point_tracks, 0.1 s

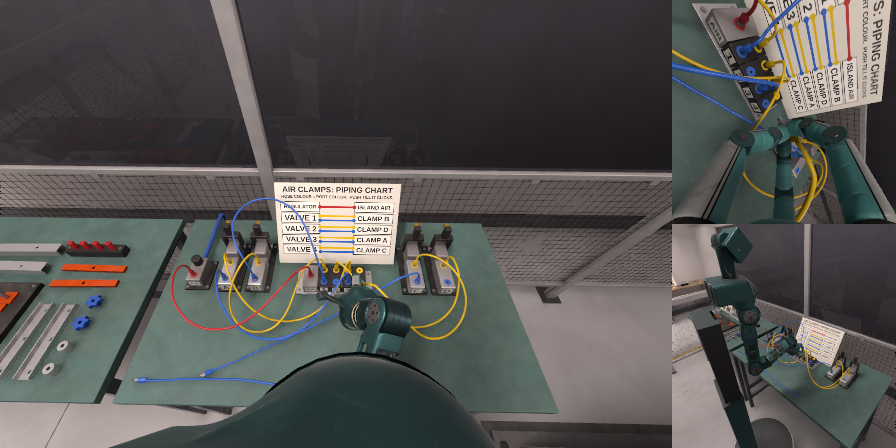R 63 173 732, 8 -19 98, 76 -63 -18, 0, tips 0 0 149, 10 6 150, -10 6 150. Base. Head 13 51. Camera 868, 0 -63 -78
0: (358.1, 308.2, 0.614)
1: (355.3, 288.5, 0.734)
2: (361.0, 284.2, 0.730)
3: (0.000, 0.000, 0.149)
4: (0.010, 0.006, 0.150)
5: (-0.010, 0.006, 0.150)
base: (0.000, 0.000, 0.000)
head: (0.225, 0.889)

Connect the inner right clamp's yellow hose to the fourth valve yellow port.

0: (362.6, 296.0, 0.642)
1: (356.1, 282.4, 0.765)
2: (367.0, 267.9, 0.752)
3: (0.000, 0.023, 0.131)
4: (-0.023, -0.013, 0.119)
5: (0.023, -0.013, 0.120)
head: (0.227, 0.889)
